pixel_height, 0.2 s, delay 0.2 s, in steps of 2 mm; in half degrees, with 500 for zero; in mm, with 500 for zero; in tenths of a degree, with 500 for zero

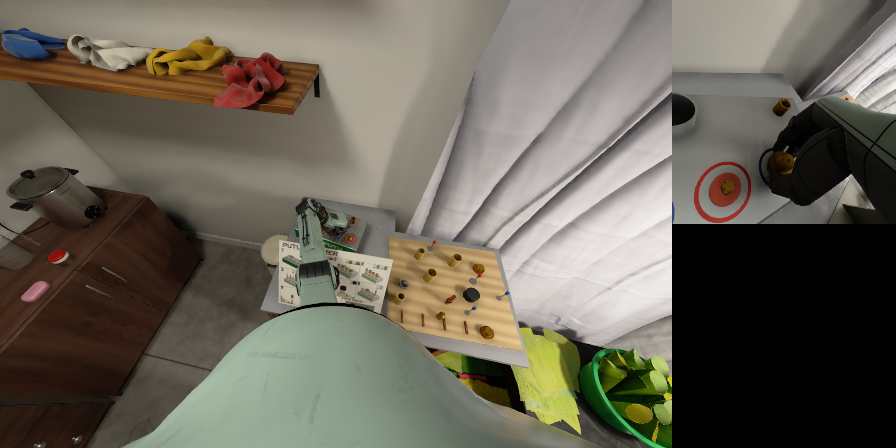R 15 891 622, 0 100 1, 94 -1 33, 29, tips 17 31 148, 31 78 150, 8 82 150, -13 52 68. Base. Camera 1767, 2 80 60, 100 -2 0

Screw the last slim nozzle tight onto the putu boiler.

R334230438499499501502t499498500i500501500m500501500r500499500 B500500500
